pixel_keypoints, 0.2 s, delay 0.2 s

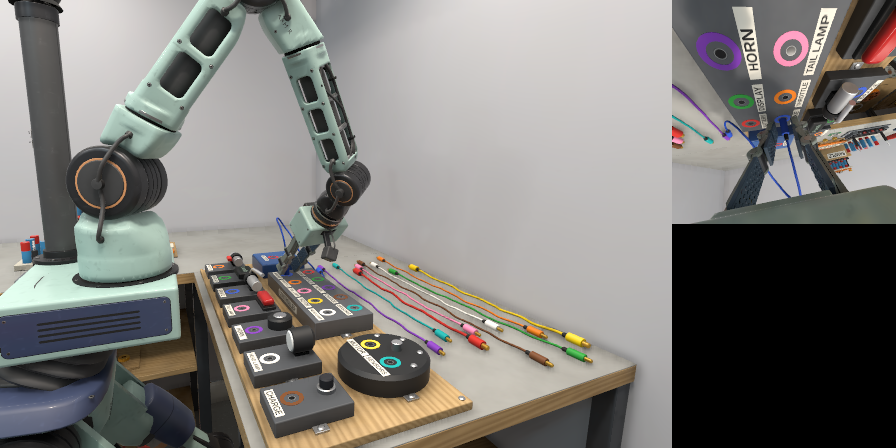R -105 92 907, -46 60 66, -78 10 -62, 26. Base. Camera 309, 1 -99 -17

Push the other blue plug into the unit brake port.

R486489463474536469453540465 B500500500
